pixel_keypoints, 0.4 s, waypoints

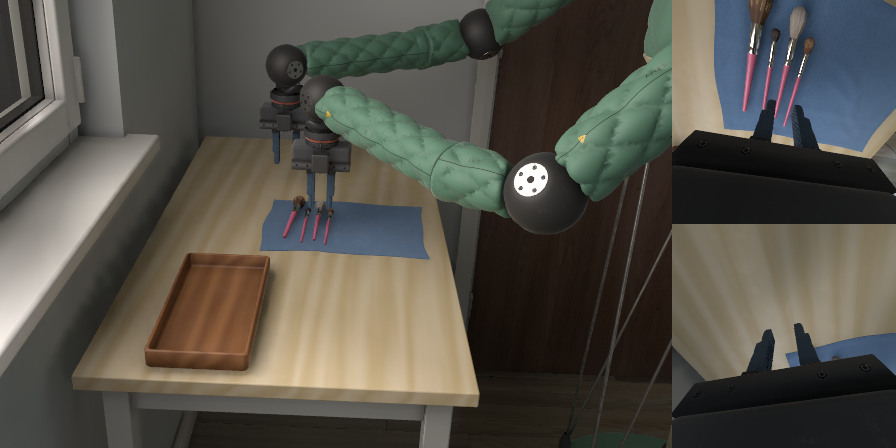R -111 -146 1741, -3 91 42, 100 5 -4, 29. L -31 -44 1538, -4 90 43, 100 6 -4, 24. Base. Camera 677, 3 -91 -42

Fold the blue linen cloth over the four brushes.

R441344461 L443391473455480474430478474
